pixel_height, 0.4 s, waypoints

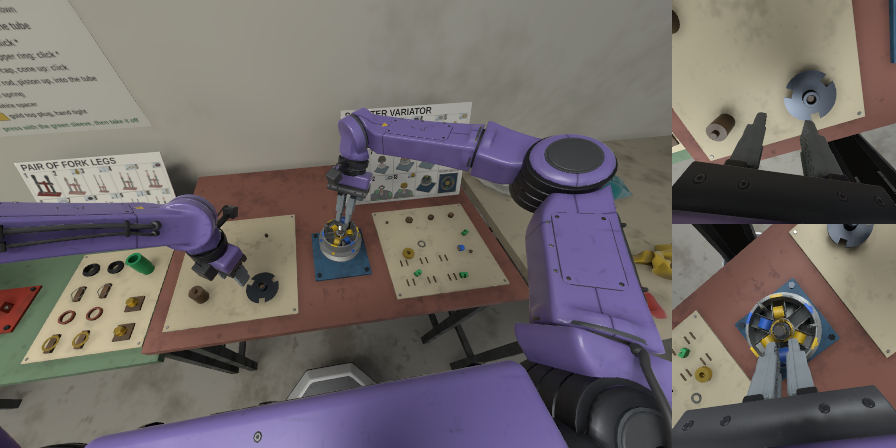R 21 464 379, -13 93 -35, -94 0 34, 13. L -239 504 233, 0 100 2, 93 0 -37, 42. Base. Head -9 53. Camera 605, 0 80 61, 100 0 0

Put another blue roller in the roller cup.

R343218133500502500487 L233274101
